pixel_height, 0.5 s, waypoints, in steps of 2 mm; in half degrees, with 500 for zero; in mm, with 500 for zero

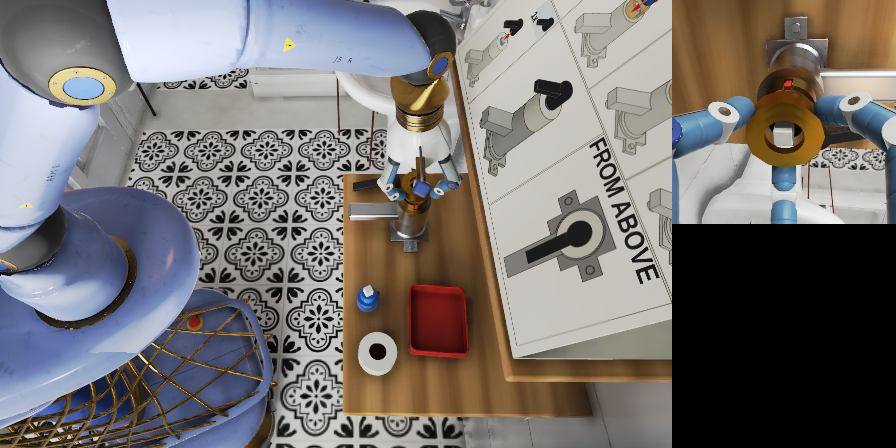R 114 556 395, 12 99 -1, -83 10 55, 44, tips 0 -30 146, 26 15 146, -26 15 146. Camera 1486, -2 86 50, 100 3 0

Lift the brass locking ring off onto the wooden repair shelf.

R404189479500500478485t500515495i482490493m517489492
